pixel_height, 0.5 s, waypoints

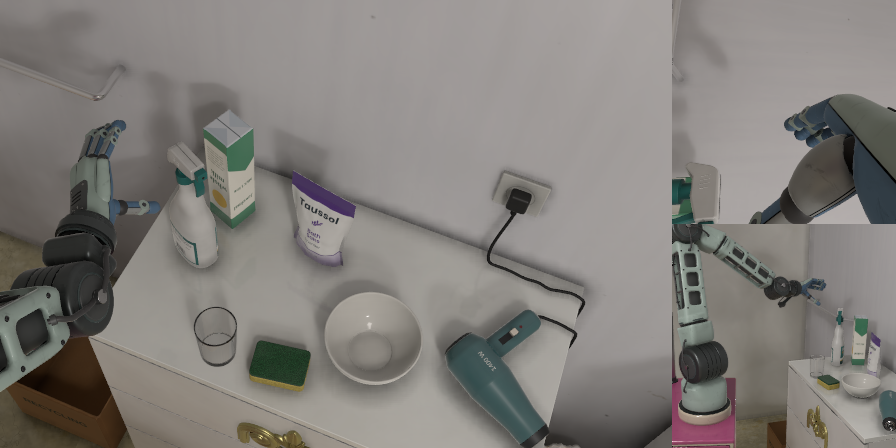R -192 827 602, 54 46 70, -54 -45 71, 81, tips 13 -11 103, 18 90 104, 3 91 105, -10 91 102, -24 89 85. Camera 1132, 6 84 54, 100 -7 0

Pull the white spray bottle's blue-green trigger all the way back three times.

done
